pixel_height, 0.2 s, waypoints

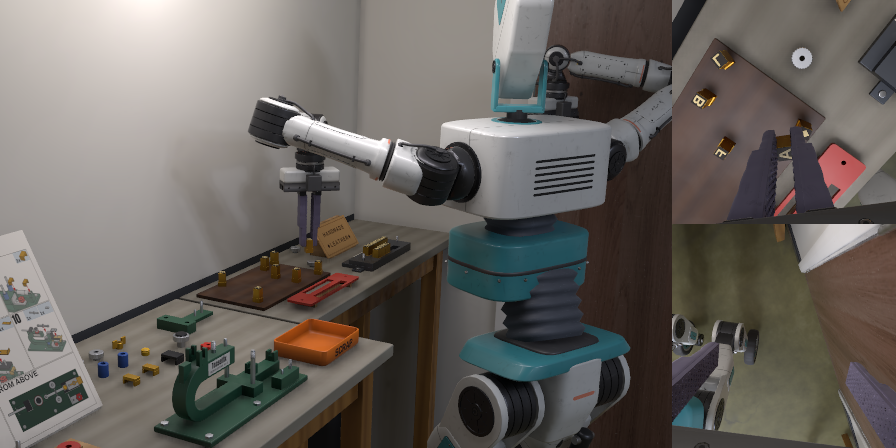R 528 392 2220, 0 100 0, 82 0 57, 128. L -50 545 2031, -1 100 -1, 96 1 29, 14. Base. Camera 632, 1 24 97, 100 -2 0

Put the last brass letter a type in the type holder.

R547164241500500500500 L345231087500539499486 B500500500
